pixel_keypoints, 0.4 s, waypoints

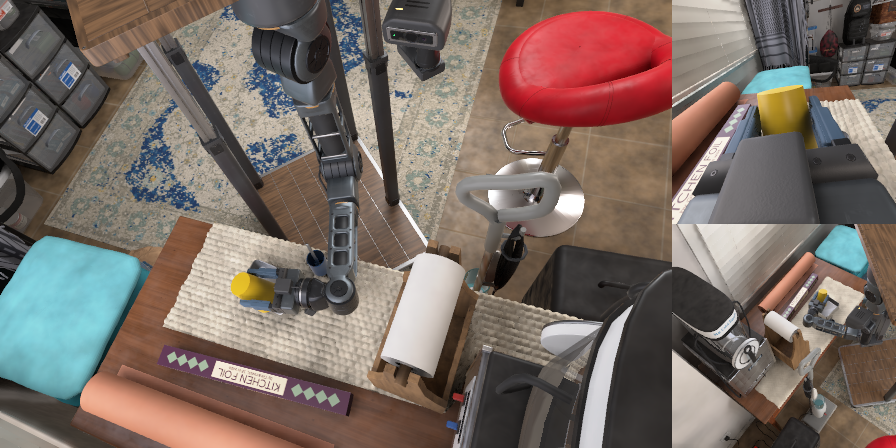R -203 151 1059, -97 -4 25, 15 -90 41, 65. Camera 1129, -17 -44 -88

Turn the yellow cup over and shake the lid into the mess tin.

R462601503411619505418571502
